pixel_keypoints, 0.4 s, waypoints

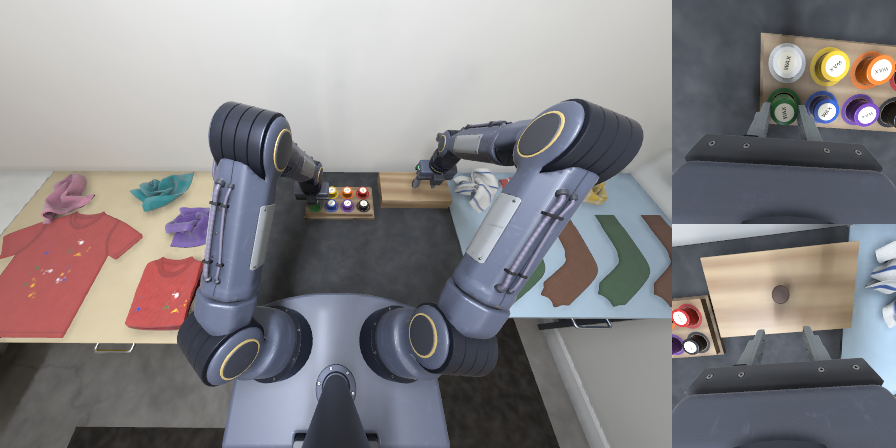R 315 -141 799, 0 31 95, 100 1 -1, 53. L -80 -81 843, 0 30 95, 100 1 -1, 37. Base. Head 0 60. Camera 1552, 0 -50 -87

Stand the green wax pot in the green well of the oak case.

R601412500 L475449513485470511473469511 B500500500
